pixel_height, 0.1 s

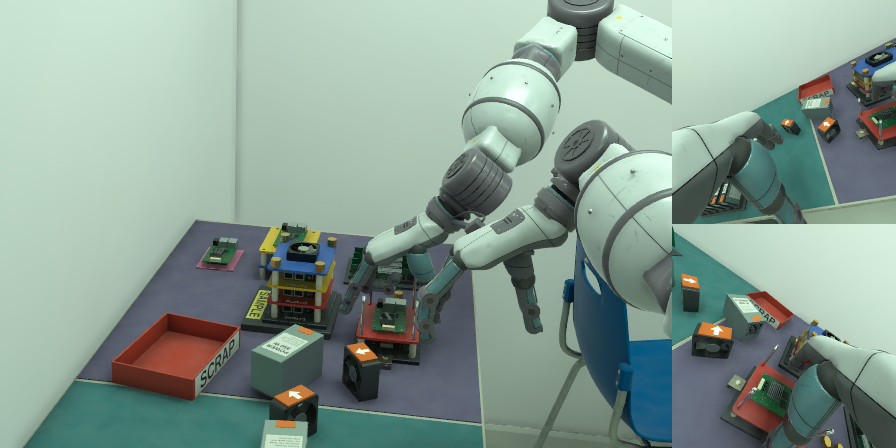R 122 638 1274, 0 100 0, -99 0 12, 85, tips 21 -13 151, 21 130 152, 9 55 93. L 215 516 1007, 0 100 0, 99 0 15, 119, tips 22 14 152, 30 -130 154, 6 -130 154. Camera 695, 2 36 93, 100 -5 0

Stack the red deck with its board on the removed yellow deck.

R388319039500500500499t500500500i500501499m500500500 L480322179
